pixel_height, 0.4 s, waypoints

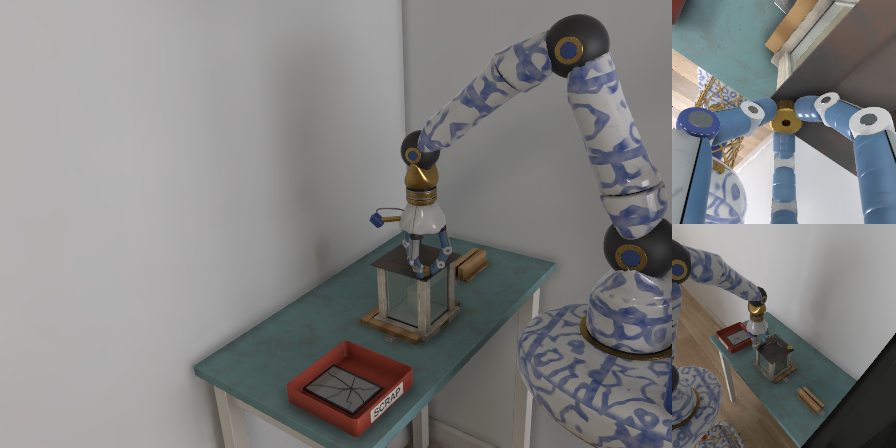R 134 606 1127, 0 100 0, 49 0 87, 17, tips 0 -15 146, 15 9 145, -15 9 145. Base. Camera 773, -3 40 92, 100 7 0

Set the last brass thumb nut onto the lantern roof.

R422268166500607500486t500510495i484494492m515492492 B500500500
